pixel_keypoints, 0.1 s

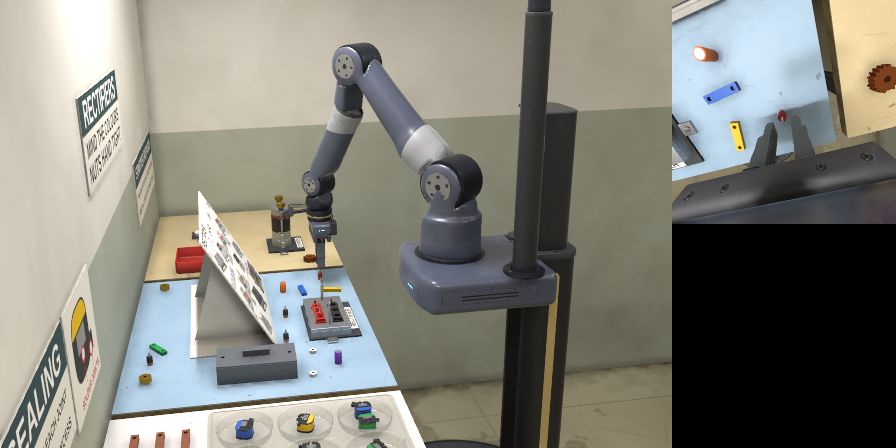R -43 102 2009, 2 95 31, -15 -31 94, 22. Base. Camera 771, -2 -95 -31

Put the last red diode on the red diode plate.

R483493500484559500483551500 B500500500
